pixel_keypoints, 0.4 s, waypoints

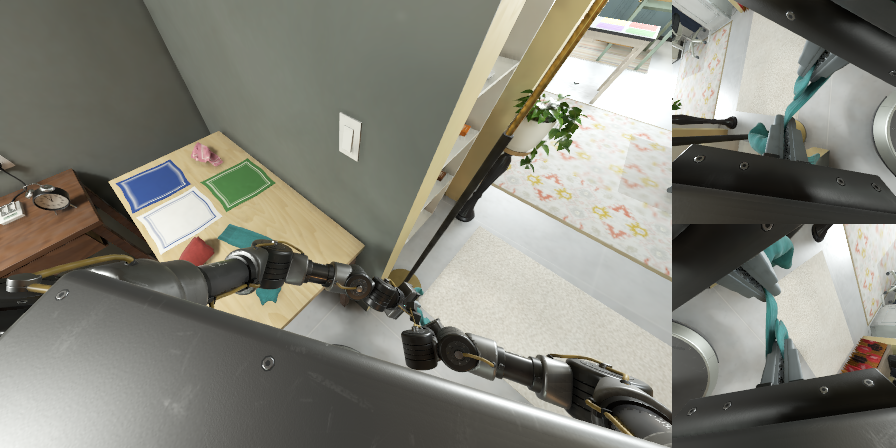R 295 329 706, 48 18 86, 75 -58 -30, 3. L 265 273 749, 71 38 60, -60 76 23, 4. Base. Head 15 55. Camera 1558, 0 -57 -82

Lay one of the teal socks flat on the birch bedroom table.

R585669501590656498593653502 L557608505575620504578615507 B501500501 E500500
